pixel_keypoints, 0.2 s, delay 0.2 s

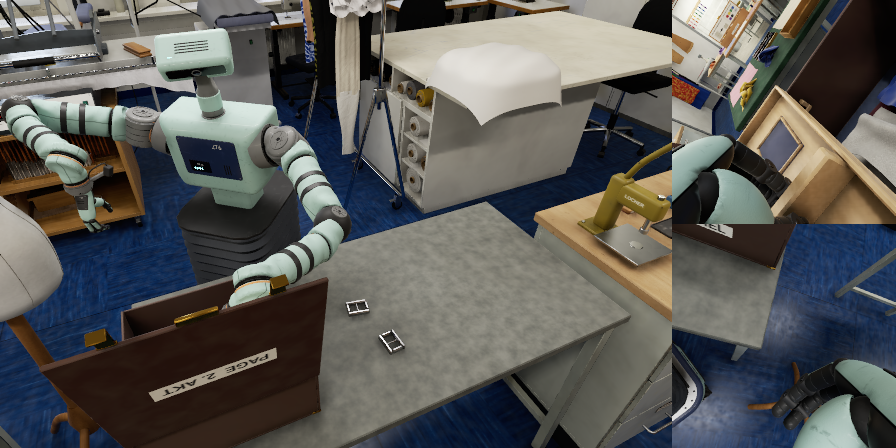R -632 -16 1184, 12 25 96, -13 96 -24, 34, tips 12 16 104, 18 63 105, 3 63 105. L -233 285 860, 6 87 49, 92 -24 32, 6, tips 12 -29 104, 17 -47 105, 4 -48 105. Base. Camera 935, -2 -80 -61

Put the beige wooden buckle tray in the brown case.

R242470500275474501270506499t500500500 L373645498389710496379715499t505466480i498524487m500514493 B500500500
